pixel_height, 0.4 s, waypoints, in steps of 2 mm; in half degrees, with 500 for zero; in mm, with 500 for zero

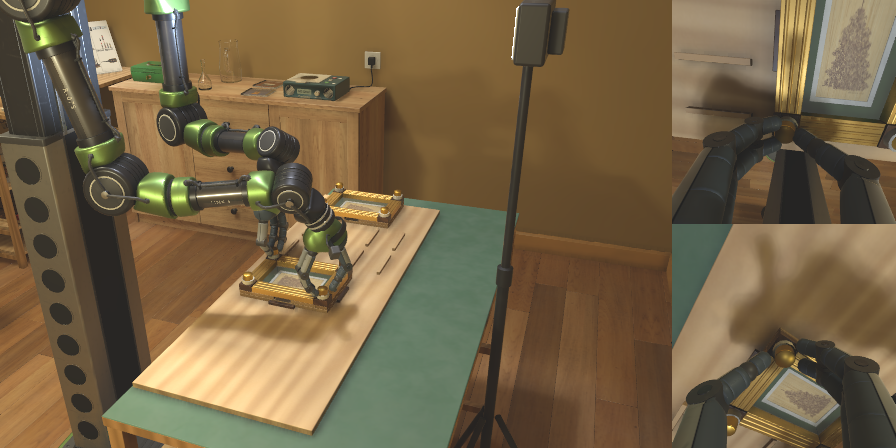R -36 685 1146, -6 100 -2, -94 -6 -35, 26, tips 0 -22 146, 12 21 147, -12 21 147. L -157 686 1327, 3 100 7, -37 7 -93, 10, tips 0 17 143, 12 -11 146, -12 -9 145. Camera 1572, -1 43 90, 100 1 0

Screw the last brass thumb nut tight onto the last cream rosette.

R322285444500498500499t500500500i500501500m500501500 L272246443499578501490t500479491i500524488m500512496
